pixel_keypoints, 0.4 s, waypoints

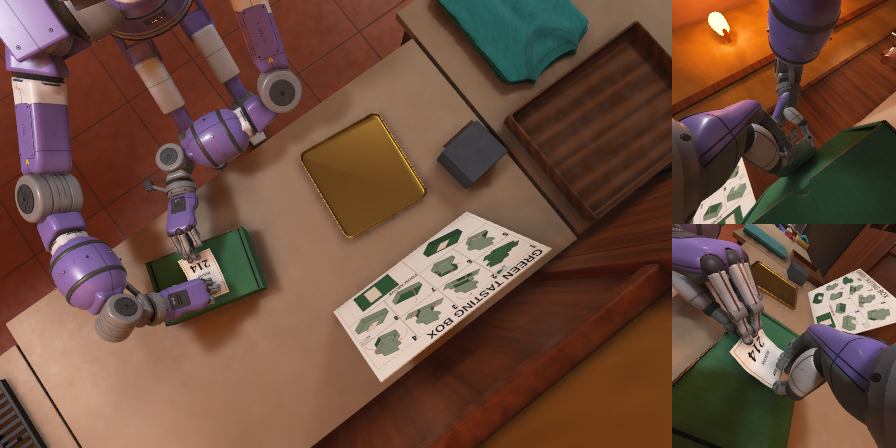R -309 155 1070, 0 15 99, 94 -33 5, 18, tips 15 30 124, 23 63 125, 6 63 125, -10 40 66. L -322 73 1061, 28 87 40, -6 -40 91, 0, tips 16 -36 124, 24 -50 124, 7 -46 124, -10 -43 56. Base. Camera 1179, 0 -15 -99

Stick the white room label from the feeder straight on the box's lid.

R351598510359604509376594509t500501500i500500500m500500501r500500500 L335477500t500492497i498504498m499505497r500501500 B500500500
